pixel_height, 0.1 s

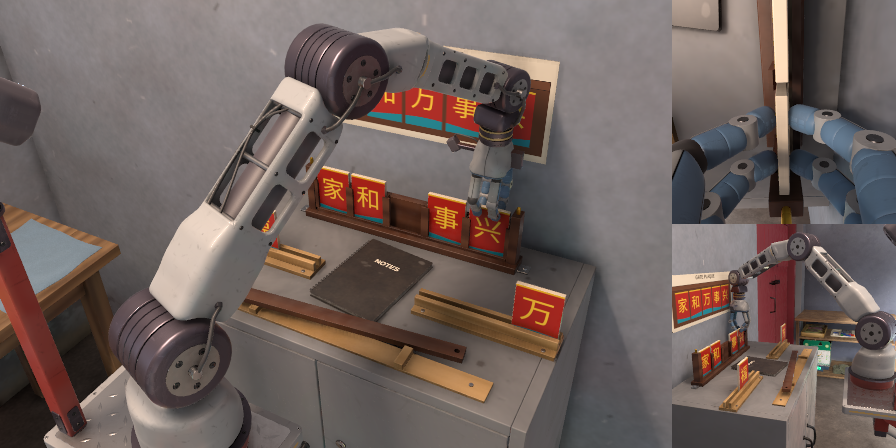R 254 714 1072, 0 100 1, 51 -1 86, 6, tips 18 -12 146, 18 10 146, -18 10 146, -18 -12 146. Base. Camera 837, -3 56 82, 100 6 0

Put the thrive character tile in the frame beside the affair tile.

R488202136500500500499t500500499i500499499m500499499r500501499 B500500500
